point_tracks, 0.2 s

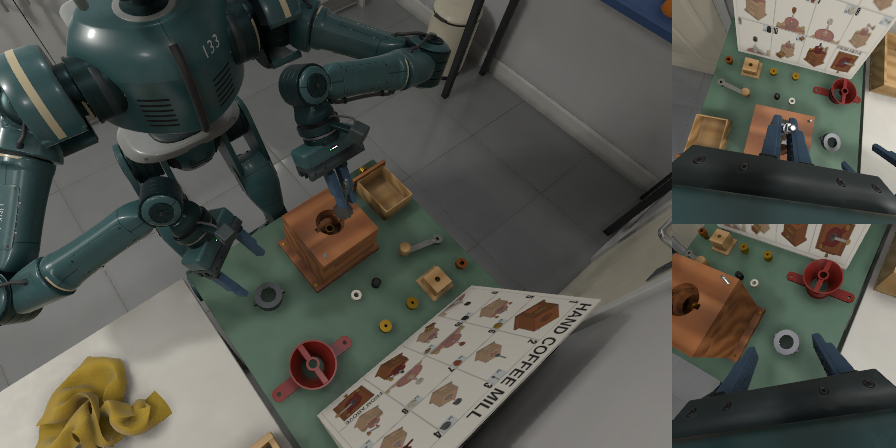R -161 86 769, 51 58 64, -26 81 -53, 76. L 17 -45 740, 31 79 52, -79 53 -33, 9. Base. Camera 849, 4 -48 -87
0: (201.7, 232.9, 0.692)
1: (257.2, 247.6, 0.795)
2: (238.2, 292.7, 0.744)
10: (322.2, 137.0, 0.677)
11: (338.0, 201.9, 0.735)
12: (350.7, 193.6, 0.745)
base: (0.000, 0.000, 0.000)

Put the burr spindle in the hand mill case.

0: (217.8, 244.9, 0.734)
1: (268.7, 259.3, 0.835)
2: (246.7, 301.8, 0.788)
10: (310.6, 134.8, 0.686)
11: (328.7, 197.8, 0.746)
12: (337.4, 192.2, 0.753)
